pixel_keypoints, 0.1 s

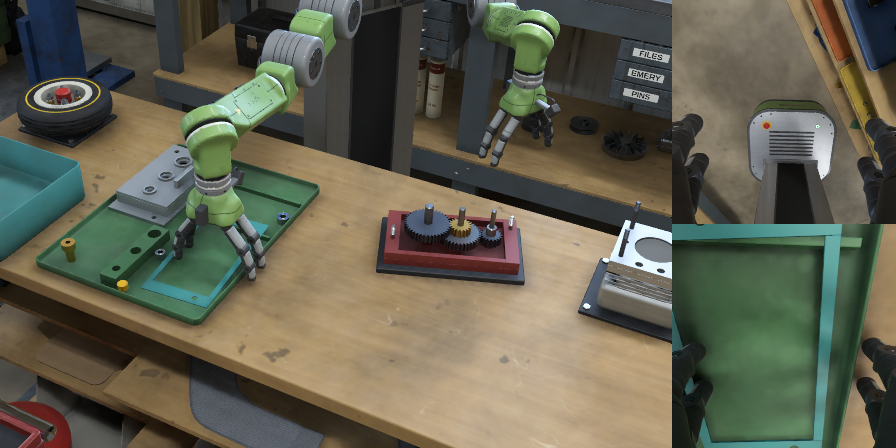R -205 58 1536, -2 81 59, 92 24 -30, 126, tips 18 -71 147, 18 72 147, -18 72 147, -18 -72 147. L 377 -161 1829, -2 80 60, -84 31 -44, 126, tips 18 74 147, 18 -74 147, -18 -74 147, -18 74 147. Base. Camera 984, 2 -80 -60

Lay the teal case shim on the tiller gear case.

R379461498t500500500i500500500m500500500r500500500 L686308500 B500500500
